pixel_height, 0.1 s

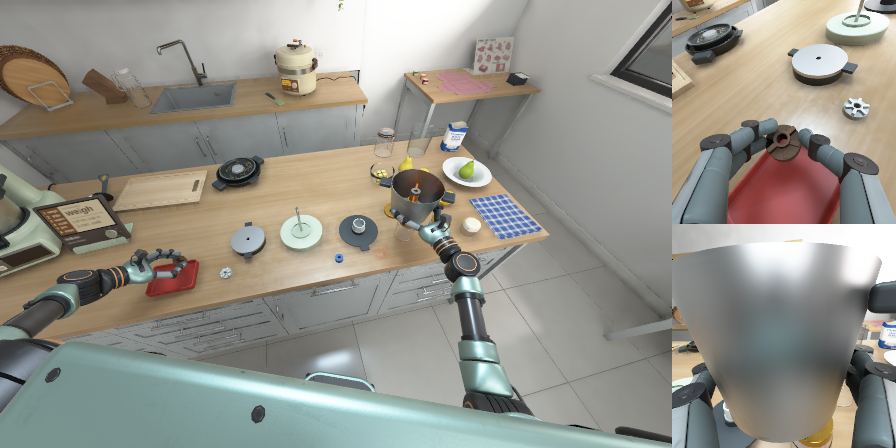R 255 536 491, -32 0 95, 95 0 32, 126, tips 0 -75 145, 12 69 147, -12 66 147. L -540 682 374, 41 62 67, 75 19 -63, 27, tips 0 24 146, 12 -15 145, -12 -26 147. Base. Head 8 52. Camera 763, 0 79 61, 100 0 0

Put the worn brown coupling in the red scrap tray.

R414205229500500500485t500544506i500454503m500468503 L165265070500500500484t500493498i500500500m500511497 B500500500
